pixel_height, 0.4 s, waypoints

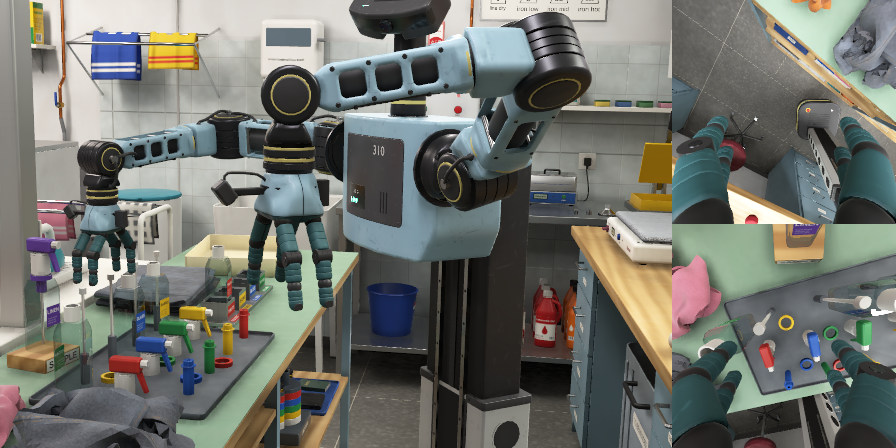R -440 373 1633, 1 100 1, 41 -1 91, 98, tips 19 -57 131, 19 58 131, -19 57 131, -19 -57 131. L -52 237 987, 0 100 0, -44 0 90, 112, tips 19 66 131, 19 -66 131, -19 -66 131, -19 66 131. Base. Camera 599, 0 16 99, 100 -2 0

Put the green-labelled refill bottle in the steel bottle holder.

R070288215499467501500i500500500m500500500r500499499 L287284362500500500500 B500500500
